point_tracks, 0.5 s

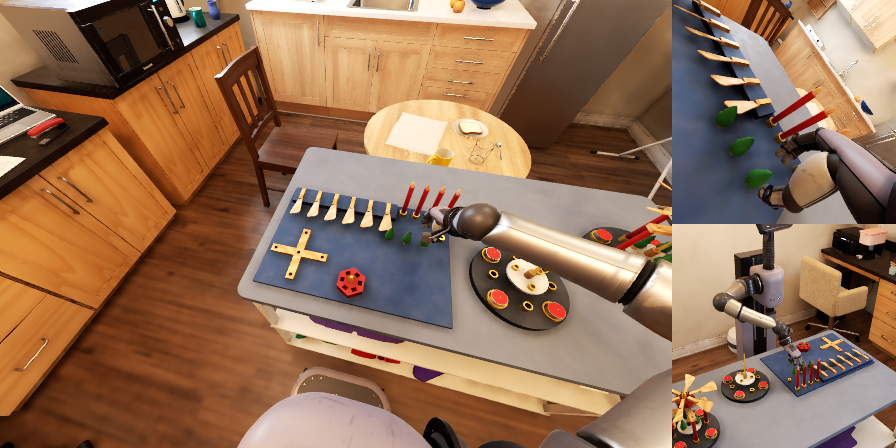R 251 23 645, 0 59 81, -2 -81 59, 37, tips 13 14 104, 20 64 106, 5 64 106, -8 34 55. Base. Camera 607, 0 -59 -81
0: (445.0, 201.8, 0.548)
1: (431.5, 240.5, 0.628)
2: (426.0, 222.9, 0.662)
3: (0.013, 0.014, 0.104)
4: (0.020, 0.064, 0.106)
5: (0.005, 0.064, 0.106)
6: (-0.008, 0.034, 0.055)
base: (0.000, 0.000, 0.000)

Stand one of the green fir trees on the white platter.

0: (438.6, 214.0, 0.584)
1: (426.0, 247.2, 0.667)
2: (422.2, 233.9, 0.693)
3: (0.013, 0.020, 0.104)
4: (0.020, 0.056, 0.106)
5: (0.005, 0.056, 0.106)
